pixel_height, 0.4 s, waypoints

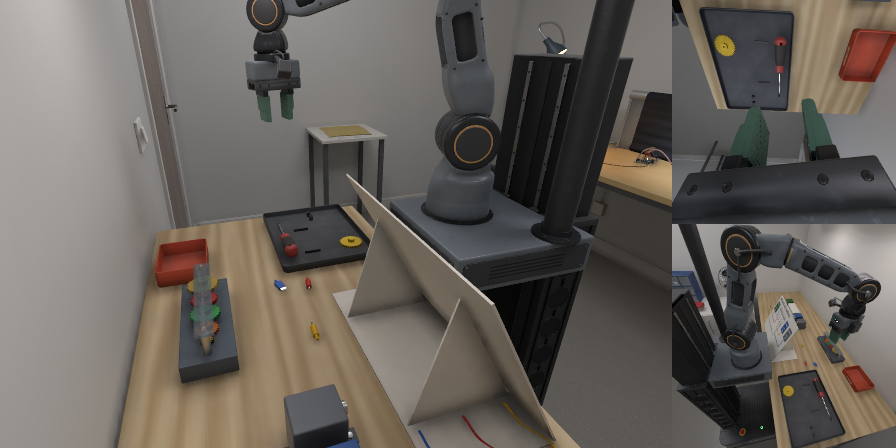R -125 146 849, 1 100 1, -86 2 -51, 36. Base. Camera 498, 0 43 90, 100 1 0

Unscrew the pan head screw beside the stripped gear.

R246165259500572501500 B500500500
